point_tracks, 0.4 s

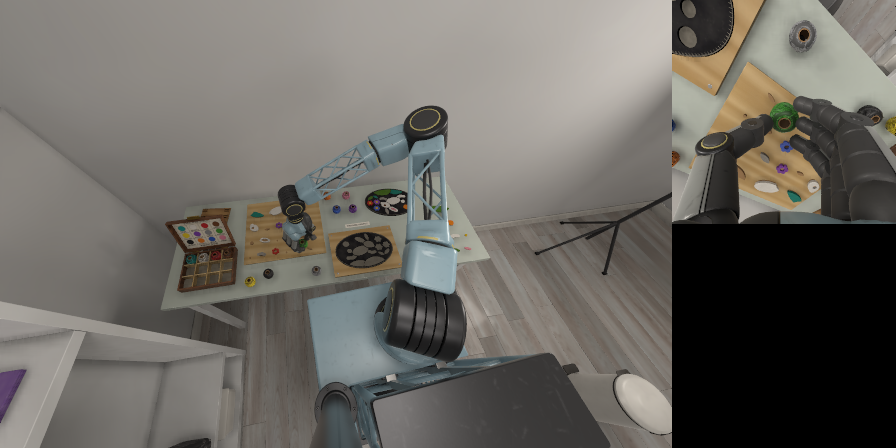R -150 74 988, 0 55 84, -73 57 -37, 30, tips 0 -27 176, 30 20 177, 0 27 179, -30 20 177. Base. Head -12 57. Camera 988, 0 -54 -84
0: (297.1, 225.0, 0.888)
1: (305.4, 236.3, 0.998)
2: (296.5, 243.1, 0.979)
3: (0.000, -0.027, 0.176)
4: (0.030, 0.020, 0.177)
5: (0.000, 0.027, 0.179)
6: (-0.030, 0.020, 0.177)
base: (0.000, 0.000, 0.000)
head: (-0.204, 0.998)

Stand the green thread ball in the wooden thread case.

0: (271.0, 229.8, 0.876)
1: (280.7, 241.6, 0.984)
2: (274.2, 246.8, 0.970)
3: (0.000, -0.022, 0.175)
5: (0.000, 0.020, 0.177)
